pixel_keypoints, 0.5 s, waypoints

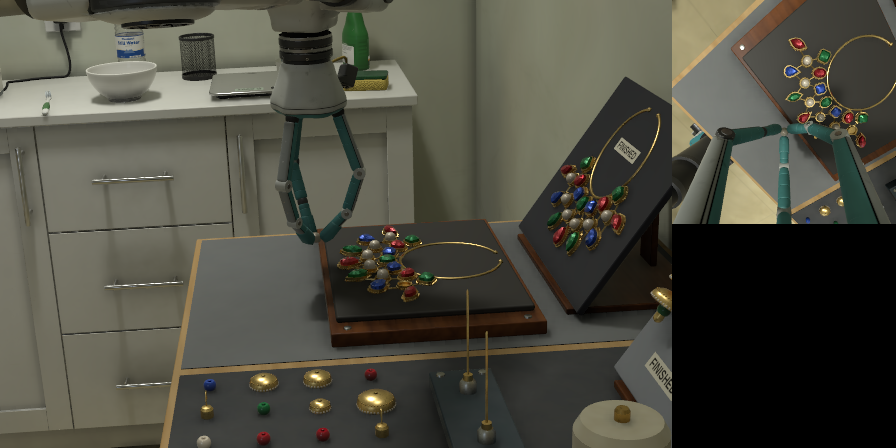R -25 9 1295, 4 95 32, 44 27 -85, 10, tips 0 -11 199, 10 6 199, -10 6 199. Base. Camera 489, -4 -95 -32

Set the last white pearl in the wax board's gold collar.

R555395445553545446564555448t500501500i499499499m501499500 B500500500
